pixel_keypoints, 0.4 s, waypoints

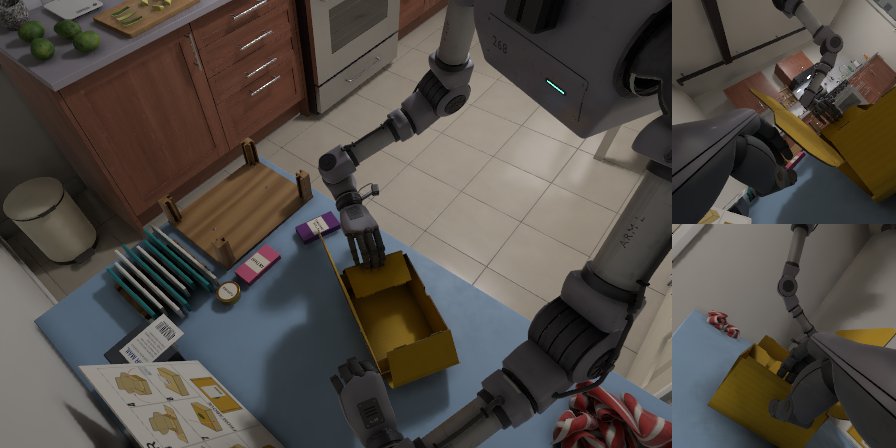R 93 84 1071, 25 95 17, 19 13 -97, 30, tips 15 25 124, 22 69 125, 5 70 126, -13 69 122, -33 70 109. L 43 281 833, -22 0 97, 27 96 6, 13, tips 15 -33 125, 22 -61 125, 5 -61 125, -12 -61 121, -31 -62 109. Base. Camera 963, -6 -63 -78

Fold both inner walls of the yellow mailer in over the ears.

R527481496537551496544557488t500496500i500504500m500504500r500503500l499504500 L553765495533738496529717496t500500500i500500500m500500500r500500500l500499500
